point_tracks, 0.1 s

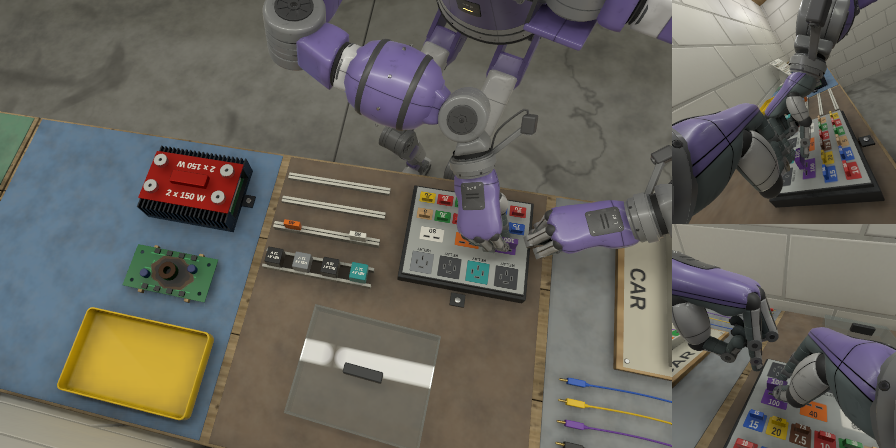R 269 27 783, 52 47 71, -26 88 -39, 0, tips 15 35 124, 17 54 126, 7 45 63, -10 43 56. L 306 23 748, -26 32 91, 96 -2 28, 0, tips 21 -44 81, 18 -48 125, 6 -43 74, -10 -40 66. Base. Camera 827, -9 -37 -92
0: (479.4, 202.8, 0.697)
1: (503.3, 234.5, 0.787)
2: (501.6, 245.7, 0.779)
3: (0.015, 0.035, 0.124)
4: (0.017, 0.054, 0.126)
5: (0.007, 0.045, 0.063)
6: (-0.010, 0.043, 0.056)
10: (592.2, 211.3, 0.639)
11: (539.8, 237.5, 0.751)
12: (528.8, 237.8, 0.745)
13: (0.021, -0.044, 0.081)
14: (0.018, -0.048, 0.125)
15: (0.006, -0.043, 0.074)
16: (-0.010, -0.040, 0.066)
base: (0.000, 0.000, 0.000)

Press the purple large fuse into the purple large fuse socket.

0: (479.7, 201.9, 0.698)
1: (503.5, 234.1, 0.787)
2: (501.9, 245.2, 0.779)
3: (0.016, 0.046, 0.121)
4: (0.018, 0.044, 0.122)
6: (-0.010, 0.044, 0.055)
10: (592.3, 211.3, 0.639)
11: (539.8, 237.5, 0.751)
12: (528.8, 237.8, 0.746)
14: (0.017, -0.048, 0.124)
